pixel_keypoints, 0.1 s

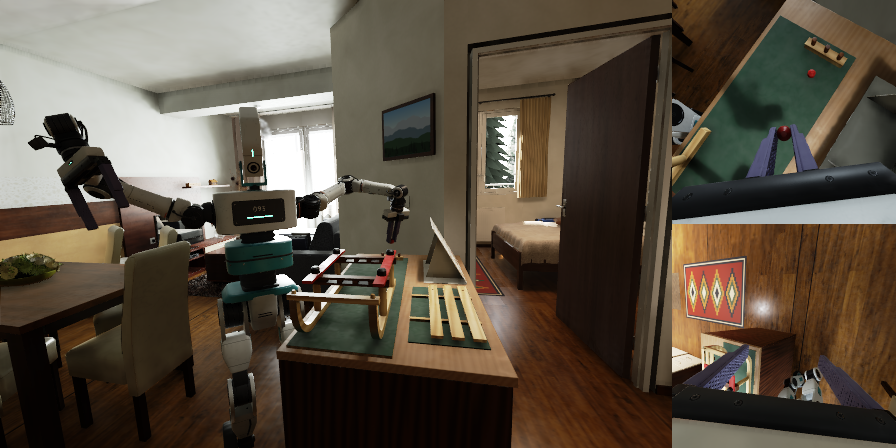R -605 -25 811, 44 90 1, -84 41 34, 128. L 284 80 1574, -9 91 41, 90 -11 43, 24. Base. Camera 504, -5 -99 -14

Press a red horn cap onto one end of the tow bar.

R251424500288466500256502500 L554491470551524467548525473
